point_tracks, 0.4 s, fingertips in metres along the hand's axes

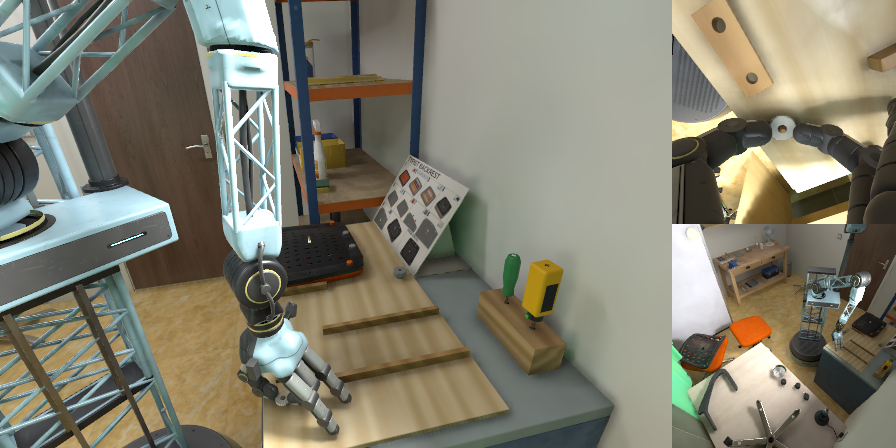R -99 331 637, 10 91 41, 94 5 -34, 20, tips 0 -24 158, 30 112 167, 0 19 160, -30 108 169. Base. Camera 588, -5 -90 -43
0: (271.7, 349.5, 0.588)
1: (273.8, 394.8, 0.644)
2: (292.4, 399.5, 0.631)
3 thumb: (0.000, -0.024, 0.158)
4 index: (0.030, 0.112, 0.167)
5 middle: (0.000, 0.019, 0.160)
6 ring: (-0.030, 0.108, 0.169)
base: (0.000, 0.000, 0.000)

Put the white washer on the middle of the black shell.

0: (270.9, 343.8, 0.585)
1: (276.6, 390.7, 0.638)
2: (288.3, 393.6, 0.630)
3 thumb: (0.000, -0.022, 0.157)
4 index: (0.030, 0.110, 0.169)
5 middle: (0.000, 0.014, 0.158)
6 ring: (-0.030, 0.105, 0.171)
